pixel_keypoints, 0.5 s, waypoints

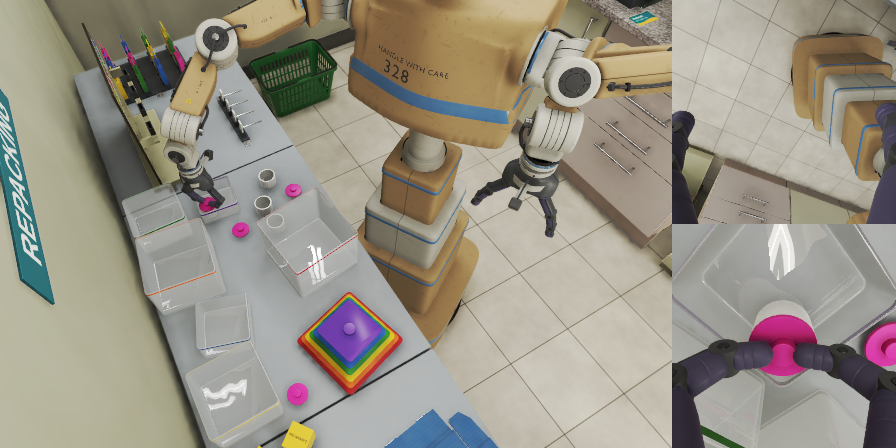R -354 -55 1317, 5 55 84, 93 29 -24, 12, tips 0 -15 129, 0 14 130. L 343 -17 925, 4 55 83, -85 -42 32, 126, tips 0 75 146, 0 -74 147. Base. Camera 1925, -4 -55 -83

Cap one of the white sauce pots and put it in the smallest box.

R359431505369470503375473505t500504498i500494497 L693427500 B500500500
